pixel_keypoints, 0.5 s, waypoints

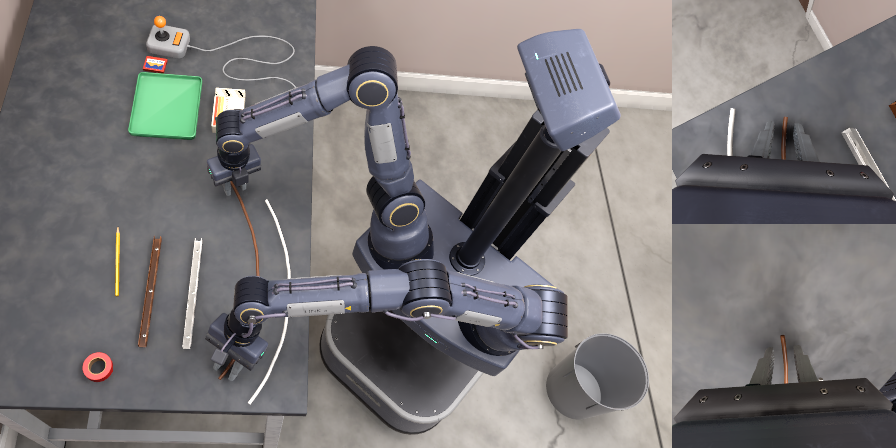R -237 -87 1520, -12 46 88, 88 -36 31, 28. L -224 296 1320, -32 70 63, -83 -53 16, 28. Camera 2144, 12 -46 -88

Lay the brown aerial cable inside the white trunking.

R398403503 L404663503381705502399725503
